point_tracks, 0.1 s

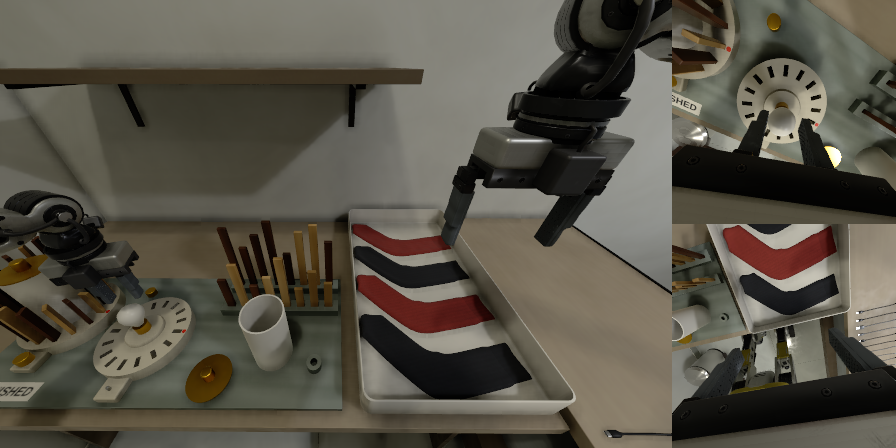R 203 12 280, 0 82 58, 100 1 -2, 110. L -448 147 471, -1 80 61, 96 -15 22, 40. Base. Camera 547, 0 -82 -58
0: (551.2, 132.0, 0.210)
1: (445.0, 232.4, 0.281)
2: (550.3, 233.6, 0.279)
10: (83.8, 252.3, 0.398)
11: (138.5, 290.0, 0.477)
12: (105.3, 296.3, 0.465)
base: (0.000, 0.000, 0.000)

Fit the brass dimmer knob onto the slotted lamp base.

0: (550.9, 132.0, 0.210)
1: (444.9, 232.3, 0.281)
2: (550.1, 233.5, 0.279)
10: (88.4, 247.5, 0.412)
11: (141.7, 281.7, 0.498)
12: (108.5, 289.9, 0.480)
